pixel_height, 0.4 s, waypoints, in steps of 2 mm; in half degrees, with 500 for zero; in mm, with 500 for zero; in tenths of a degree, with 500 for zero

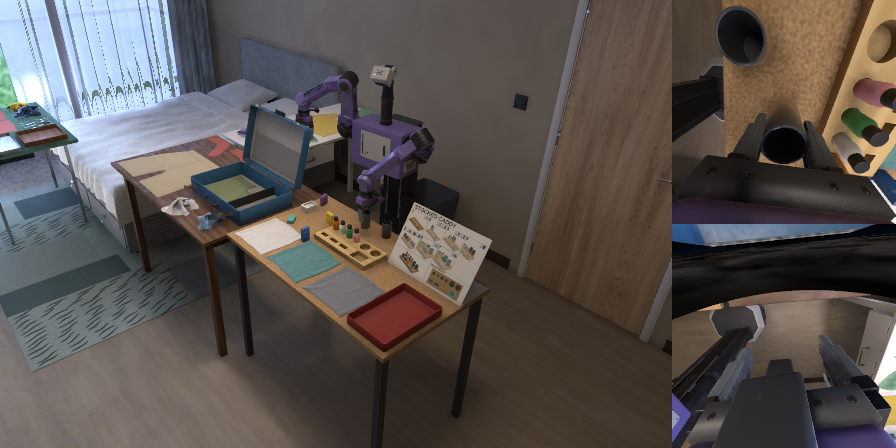R -173 1096 2841, 0 100 0, -72 0 69, 94. L 155 1296 2247, 0 100 -1, -76 0 -65, 49. Base. Camera 2207, 0 51 86, 100 -1 0

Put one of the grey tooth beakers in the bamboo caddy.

R304134556500500500500 L373224468500500500497 B500500500
